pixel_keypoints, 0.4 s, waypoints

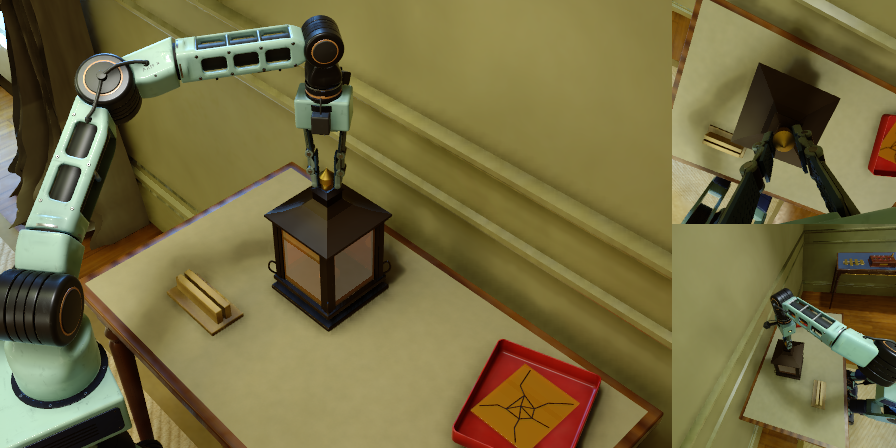R -17 -90 1580, 2 75 67, 99 7 -11, 28. Base. Camera 1285, -2 -75 -66

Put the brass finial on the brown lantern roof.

R489347500481413511501439489 B500500500
